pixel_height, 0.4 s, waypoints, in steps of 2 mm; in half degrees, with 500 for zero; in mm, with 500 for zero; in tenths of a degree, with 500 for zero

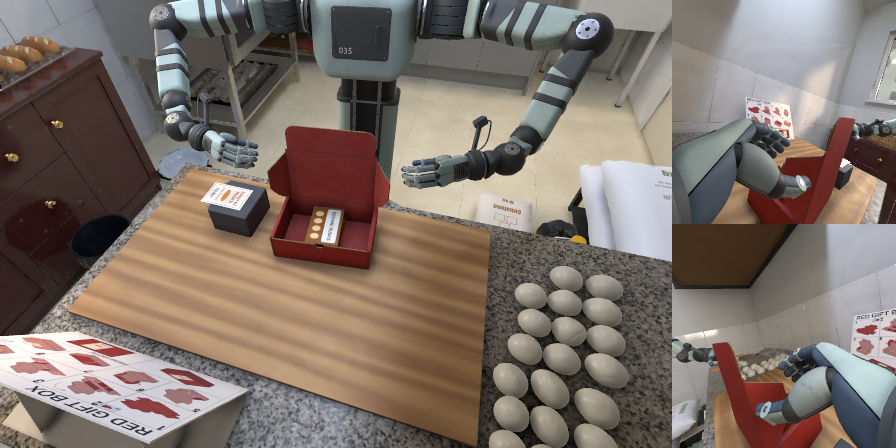R -206 534 711, 94 33 7, 17 -29 -94, 50, tips 13 7 105, 18 70 106, 4 69 105, -10 70 102. L 154 535 642, -84 33 43, 52 28 81, 45, tips 13 -11 105, 18 -68 105, 3 -69 105, -10 -70 102. Base. Camera 1514, -2 75 67, 100 2 0

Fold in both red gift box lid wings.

R256161473524538475495t500504500i500498500m500499500r500500500 L408177472532462513503t500502500i500498500m500499500r500500500 B500500500
